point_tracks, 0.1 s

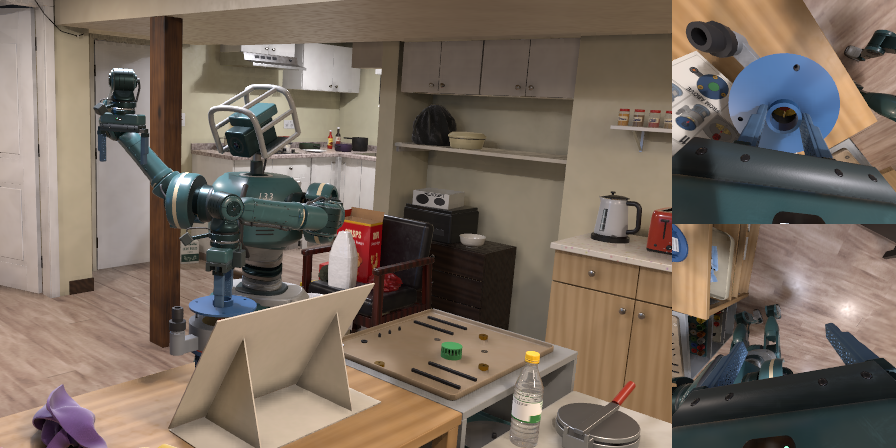R -579 -178 1837, -5 98 18, -98 -9 19, 110. L -253 167 1511, -5 98 17, 16 -16 97, 45. Base. Camera 652, 5 -98 -18
0: (122.1, 112.9, 1.816)
1: (144.4, 159.2, 1.825)
2: (100.5, 156.0, 1.850)
10: (223.5, 245.1, 1.491)
11: (226.7, 293.7, 1.543)
12: (217.3, 301.5, 1.479)
base: (0.000, 0.000, 0.000)

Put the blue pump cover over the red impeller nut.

0: (122.1, 112.9, 1.816)
1: (144.4, 159.2, 1.825)
2: (100.5, 155.9, 1.850)
10: (224.0, 247.2, 1.492)
11: (226.5, 296.3, 1.539)
12: (218.5, 303.1, 1.485)
